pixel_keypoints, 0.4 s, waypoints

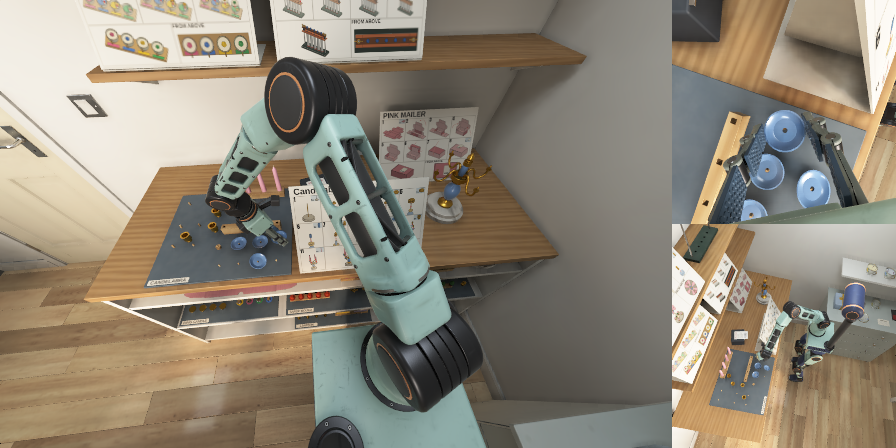R -202 39 783, 24 40 88, 64 62 -46, 54. Base. Head -7 53. Camera 716, 0 -60 -80

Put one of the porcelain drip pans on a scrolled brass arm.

R418489359426513369439531374
